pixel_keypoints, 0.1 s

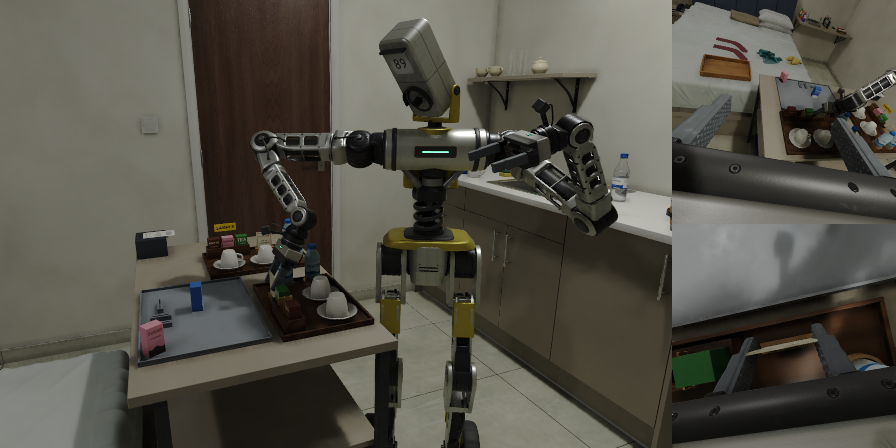R -185 170 1358, -44 90 5, -37 -24 90, 59. L 327 -139 1028, -95 32 -3, -14 -33 93, 110. Base. Camera 587, -1 -96 -26

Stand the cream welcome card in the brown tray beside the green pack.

R454535501439596505432583499 L698379500
